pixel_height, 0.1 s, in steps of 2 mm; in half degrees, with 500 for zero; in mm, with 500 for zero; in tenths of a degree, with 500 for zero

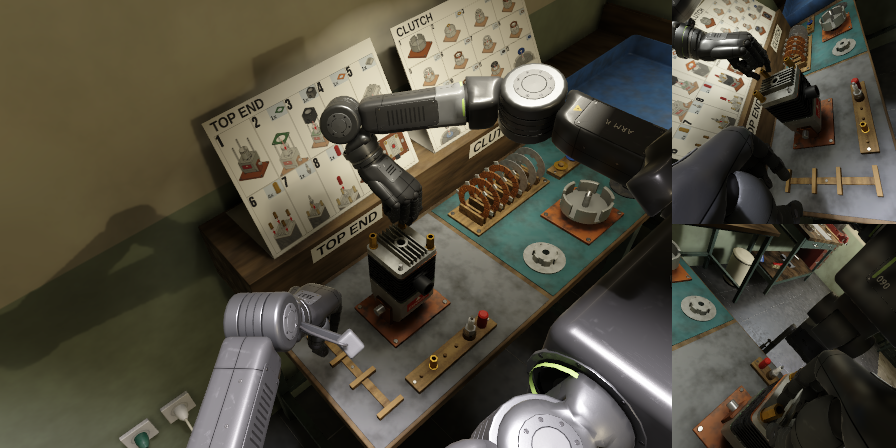R 52 706 682, -1 100 -1, 82 0 -57, 10, tips 15 29 125, 16 64 126, 6 44 74, -10 40 66, -21 39 59. L -82 695 420, 1 100 0, -37 0 -93, 13, tips 15 -27 124, 15 -67 126, 7 -43 74, -10 -40 66, -21 -39 60. Base. Camera 1787, -7 72 69, 100 10 0

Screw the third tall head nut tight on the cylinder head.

R400215541501479499500t500500500i500500500m499500500r500500500l500500500 L327338546t500500500i500500500m500500500r500500500l500500500 B500500500
